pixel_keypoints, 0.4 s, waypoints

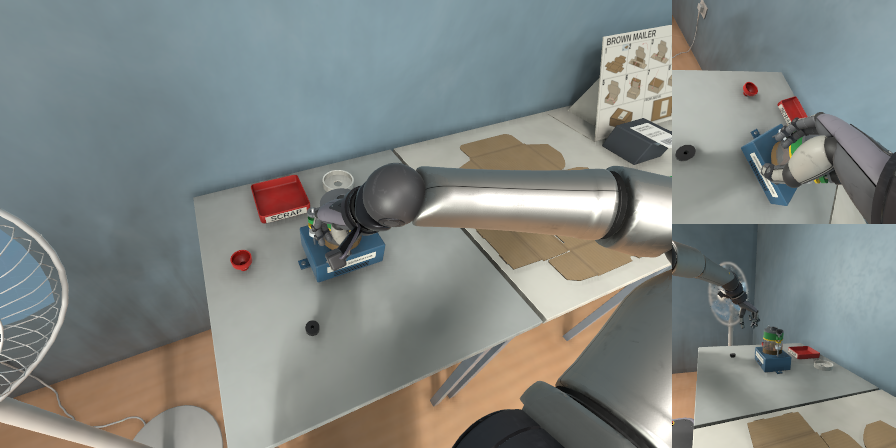R -4 38 530, 1 68 73, -62 -57 54, 34, tips 13 16 104, 20 63 105, 5 62 105, -8 34 55. Base. Head -22 48. Camera 581, 0 -67 -74

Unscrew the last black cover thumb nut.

R518392547511493539518464542t500500500i500500500m500500500r500500499 B500500500 E501500
